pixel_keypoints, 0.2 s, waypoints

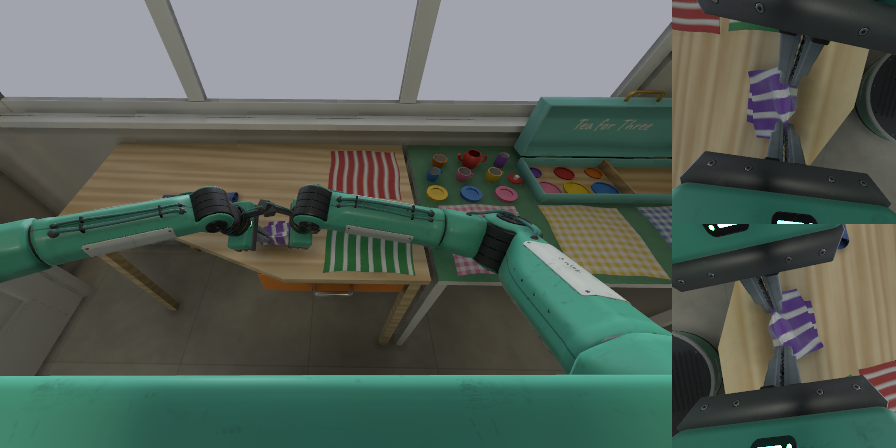R -116 29 719, -34 29 89, 0 -95 31, 3. L -193 35 723, 25 30 92, 0 95 -31, 4. Base. Head 0 52. Camera 1396, 0 -61 -79

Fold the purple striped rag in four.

R466508498456528504456519499 L402513498428531504428523499
